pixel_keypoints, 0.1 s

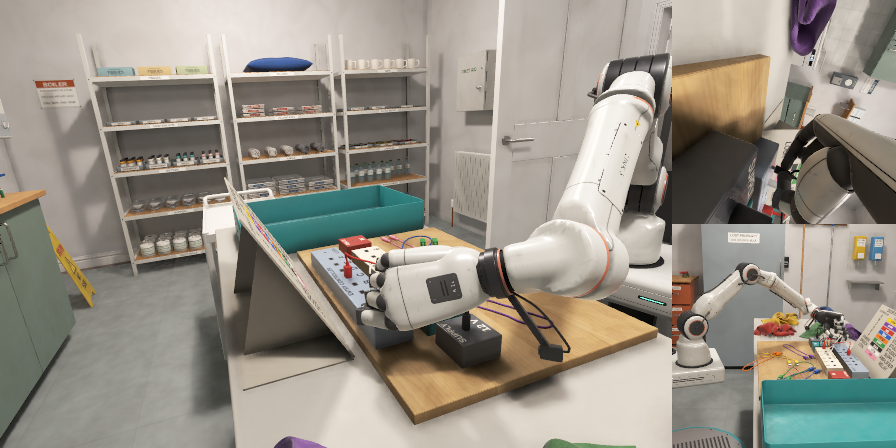R 79 132 617, -32 17 93, -92 18 -35, 0, tips 24 56 154, 26 81 156, 9 64 89, -14 62 79, -31 59 72. Base. Camera 388, -6 -96 -29

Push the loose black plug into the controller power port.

R583621502551615501541619501t505520488i504480488m500500500r500500500l501500500 B500500500
